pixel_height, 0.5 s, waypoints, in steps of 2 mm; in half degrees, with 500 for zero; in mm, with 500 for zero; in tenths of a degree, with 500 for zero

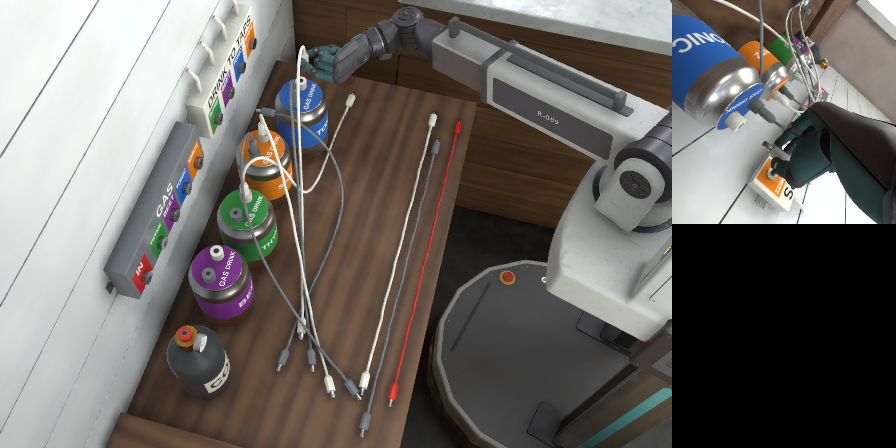R -60 1132 1046, -96 8 27, -26 16 -95, 11, tips 14 31 122, 22 58 122, 3 56 123, -8 29 64, -17 31 56. Base. Camera 2155, 0 87 49, 100 0 0

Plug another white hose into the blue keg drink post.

R302071494492500495489t502516494i500494498m502490495r500500499l500500501 B500500500
